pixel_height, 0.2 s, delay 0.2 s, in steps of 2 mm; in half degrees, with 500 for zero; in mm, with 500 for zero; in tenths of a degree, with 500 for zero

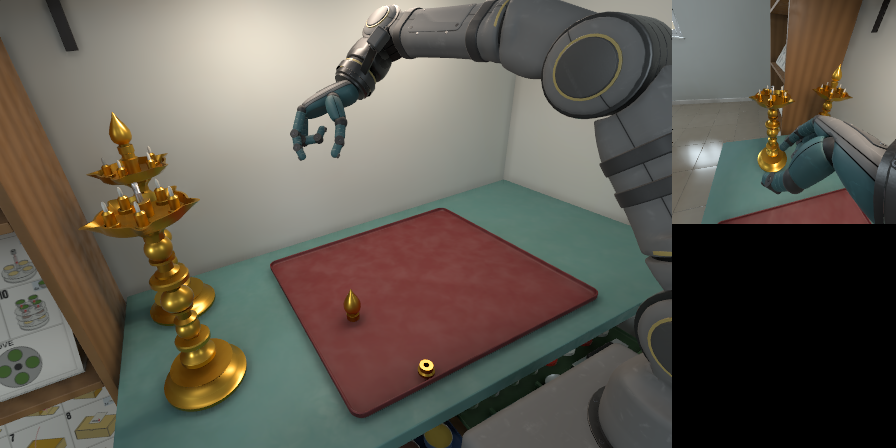R -41 155 522, -8 77 -64, -99 3 16, 23, tips 13 15 105, 13 64 105, 5 36 62. Base. Camera 1378, -5 47 88, 100 10 0

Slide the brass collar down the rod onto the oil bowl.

R367221558496472499501t500500500i500500500m500500500 B500500500
